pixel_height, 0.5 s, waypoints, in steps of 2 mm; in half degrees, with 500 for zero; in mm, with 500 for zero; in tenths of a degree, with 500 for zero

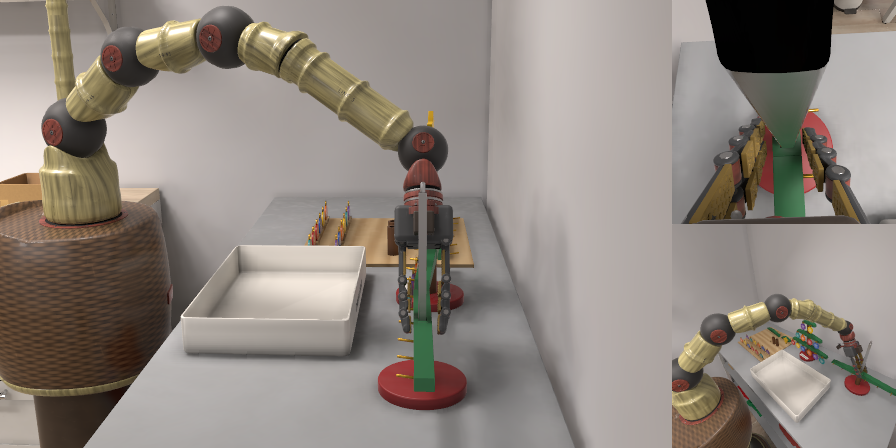R 125 454 1097, -4 87 -49, -100 1 10, 40. Base. Camera 1410, -1 26 97, 100 3 0

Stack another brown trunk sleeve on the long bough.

R417275505500500500499 B500500500
